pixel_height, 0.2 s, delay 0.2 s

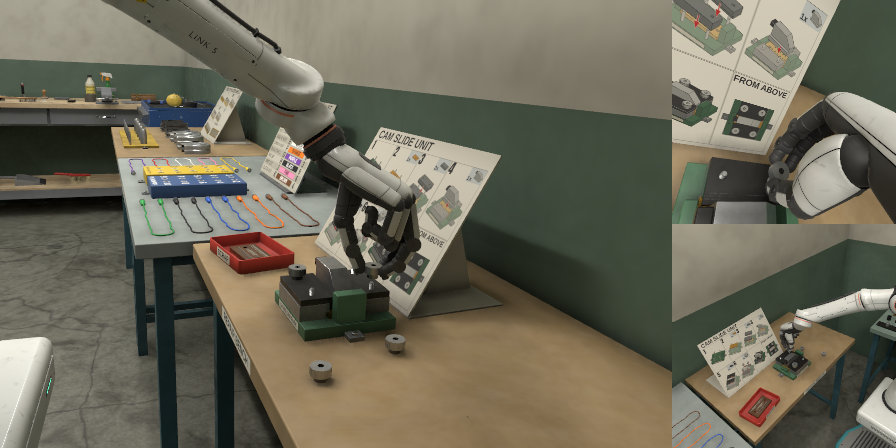R 71 293 858, 1 100 1, 100 -1 -4, 17, tips 22 47 176, 34 85 178, 8 86 178, -14 61 80, -31 59 72. Base. Camera 389, 1 26 97, 100 -4 0

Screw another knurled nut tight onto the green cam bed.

R371264094499499501485t502516495i498493498m500492497r499500500l501500500 B500500500
